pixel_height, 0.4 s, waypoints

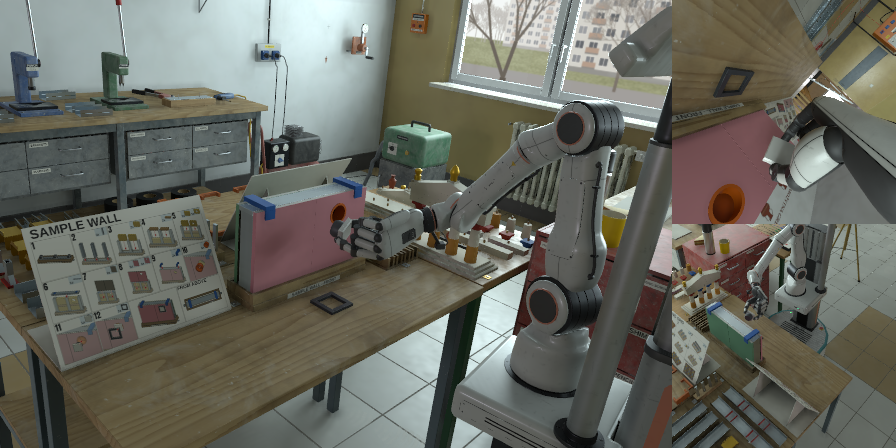R 81 558 1369, -87 7 49, -43 37 -82, 28, tips 21 33 176, 21 101 178, 9 64 89, -15 61 80, -31 59 73. Base. Camera 759, 3 36 93, 100 -9 0

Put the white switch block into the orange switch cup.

R354222202460531507485t503534490i506466490m500500500r500500500l501500500
